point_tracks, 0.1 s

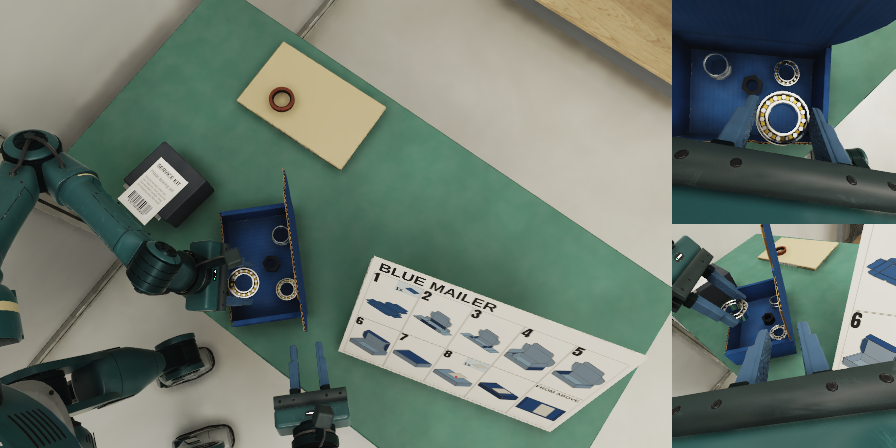R -48 210 872, -12 -79 60, 99 -13 3, 30. L -162 105 953, 49 20 85, -1 97 -23, 55. Base. Camera 1058, 0 -22 -98
0: (312.9, 426.3, 0.800)
1: (290.5, 353.6, 0.871)
2: (321.2, 349.3, 0.873)
10: (196.7, 273.8, 0.851)
11: (243.4, 303.2, 0.944)
12: (245.5, 261.1, 0.961)
base: (0.000, 0.000, 0.000)

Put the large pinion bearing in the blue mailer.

0: (313.0, 426.3, 0.800)
1: (290.6, 353.6, 0.871)
2: (321.2, 349.3, 0.873)
10: (198.8, 274.5, 0.861)
11: (245.1, 299.9, 0.956)
12: (246.7, 265.4, 0.970)
